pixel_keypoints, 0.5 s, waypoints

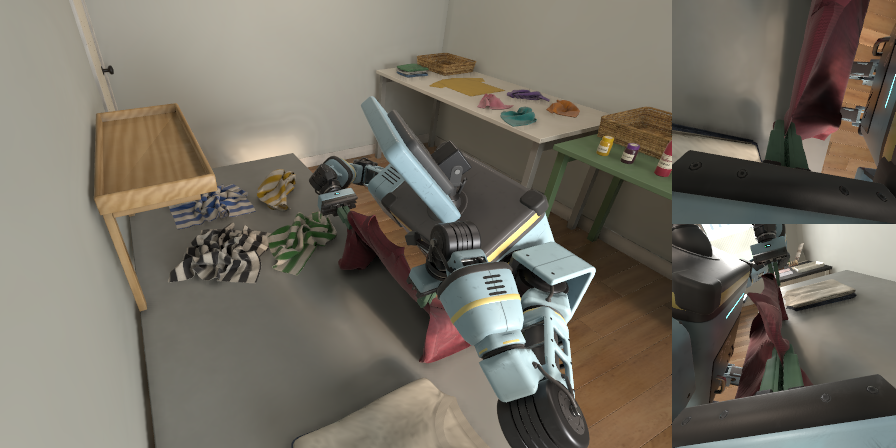R 44 0 1161, 41 71 -58, -91 24 -35, 3. L 197 170 890, -11 67 73, 90 -25 35, 2. Base. Camera 1611, 0 -83 -56

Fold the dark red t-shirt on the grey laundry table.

R493456489511498491508500494 L598566491585613489579617491
